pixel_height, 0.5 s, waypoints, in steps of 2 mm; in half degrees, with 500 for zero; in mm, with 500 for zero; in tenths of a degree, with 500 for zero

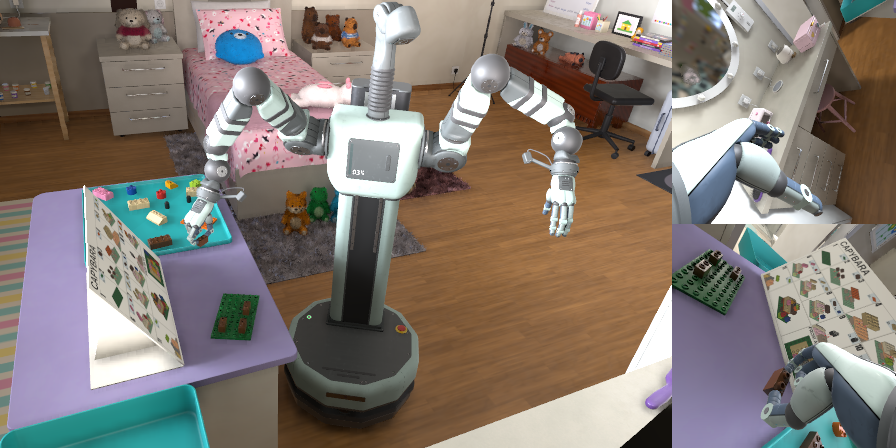R -321 828 1189, 0 100 0, -49 0 -87, 16, tips 14 19 91, 14 59 92, 6 37 53, -8 36 47. L 576 648 1096, 0 100 0, 12 0 99, 81, tips 13 10 103, 18 -89 104, 3 -90 105, -11 -90 102. Base. Camera 1688, 3 53 85, 100 -6 0

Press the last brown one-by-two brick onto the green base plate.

R222284425500447500485t500507497i501492497m500500501r500500500 L549220520500500500500 B500500500
